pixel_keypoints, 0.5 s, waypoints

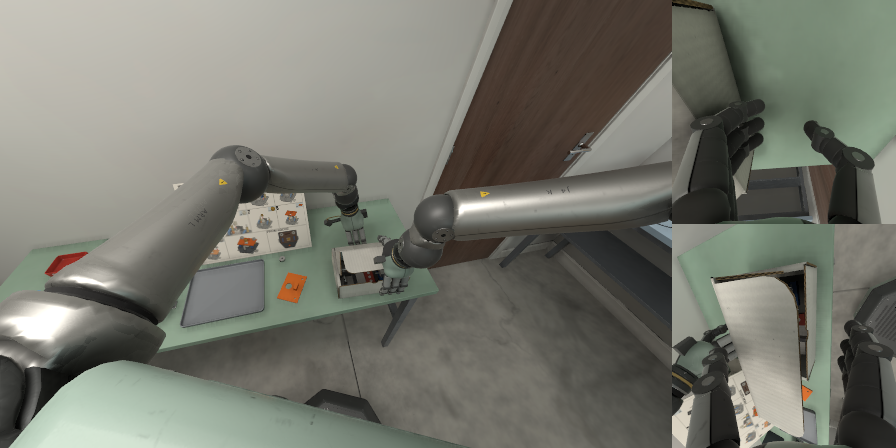R 141 114 633, -5 31 95, 11 95 -30, 126, tips 0 -78 145, 23 75 147, 0 74 147, -23 74 146. L 78 43 853, 22 60 77, -8 -78 62, 46, tips 0 33 145, 23 -30 147, 0 -31 147, -23 -32 147. Base. Camera 720, 0 -67 -74

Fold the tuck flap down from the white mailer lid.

R563547490545519491554598493t500501500i500499501m500499500r500500500 L514486500518507496521524504t500500500i500500500m500500500r500501500 B500500500
